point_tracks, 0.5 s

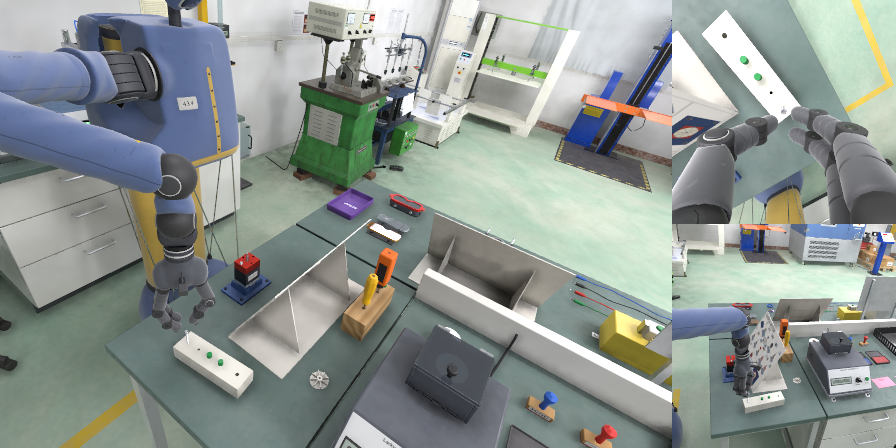R -360 224 835, -13 88 46, -93 6 -38, 15, tips 0 -19 176, 15 18 178, -15 18 178. Base. Camera 826, 15 -81 -57
0: (180.4, 276.2, 0.780)
1: (191.8, 316.0, 0.842)
2: (176.0, 318.3, 0.829)
3: (0.000, -0.019, 0.176)
4: (0.015, 0.018, 0.178)
5: (-0.015, 0.018, 0.178)
base: (0.000, 0.000, 0.000)

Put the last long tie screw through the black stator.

0: (184.5, 292.4, 0.794)
1: (193.1, 327.5, 0.862)
2: (177.7, 329.5, 0.849)
